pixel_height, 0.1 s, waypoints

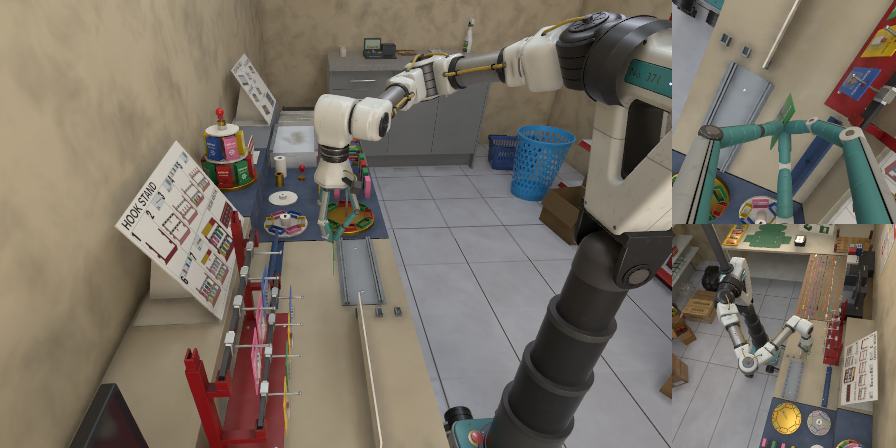R -9 537 762, -3 100 0, -100 -3 -5, 0, tips 0 -7 199, 5 3 199, -3 3 200. Base. Camera 760, 0 55 83, 100 0 0

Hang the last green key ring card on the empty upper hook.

R293245273499500504505t500511495i487492494m515490492 B500500500
